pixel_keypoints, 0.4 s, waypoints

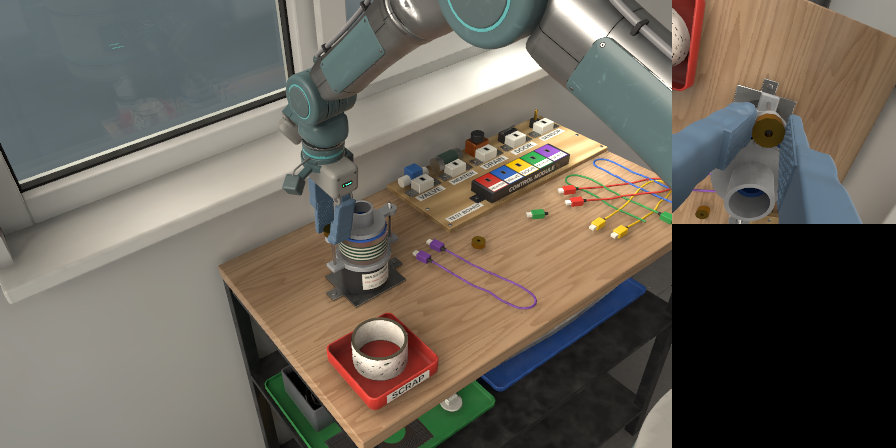R -15 2 1036, 2 74 67, -57 -54 62, 25. Camera 783, -8 -79 -61

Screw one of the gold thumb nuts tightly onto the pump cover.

R488413500494516496498482507
